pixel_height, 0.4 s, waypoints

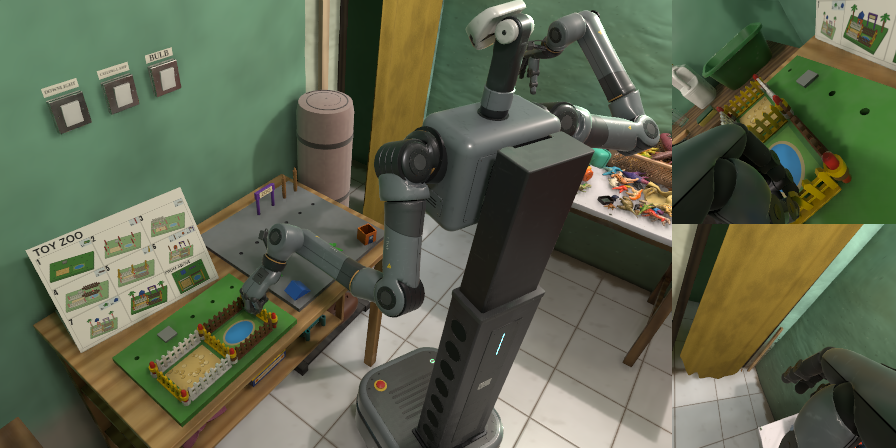R 617 622 1475, 1 100 0, -9 0 100, 96, tips 17 -13 122, 29 106 123, 6 107 125, -18 107 121. L -188 1042 901, 3 100 2, 69 -4 73, 0, tips 17 -38 123, 24 -54 125, 6 -53 124, -14 -43 57. Base. Camera 1107, 2 64 77, 100 -3 0

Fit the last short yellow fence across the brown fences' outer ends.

R525081485t500500500 L256305064500500500504t500503500i500497500m500497500r500501501 B500500500
